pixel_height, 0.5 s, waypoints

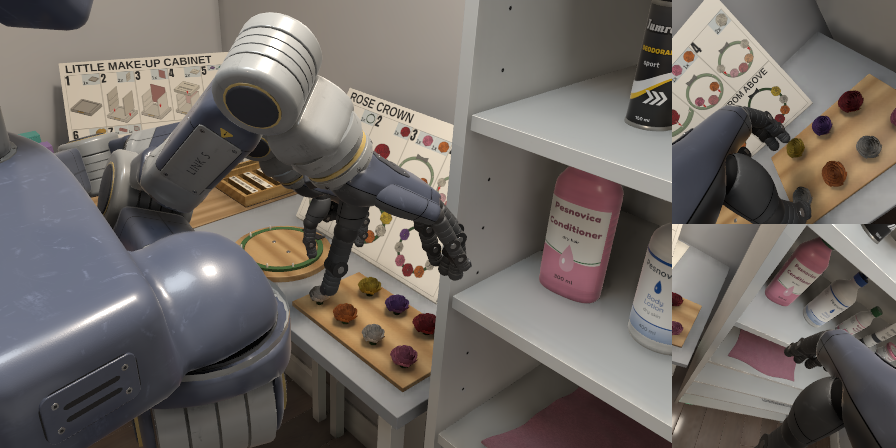R 50 340 536, 0 100 0, 92 0 39, 96, tips 15 -12 123, 21 106 124, 4 106 125, -13 107 122, -28 104 102. L -1 520 896, -1 100 0, -85 -1 -52, 66, tips 15 -7 124, 24 -87 125, 6 -87 125, -10 -40 66, -22 -39 60. Base. Camera 678, 0 48 88, 100 0 0

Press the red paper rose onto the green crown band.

R386270337500500500500t500500500 L424281107501513500499t500500500i500500500m500500500r500499500l500500500 B500500500
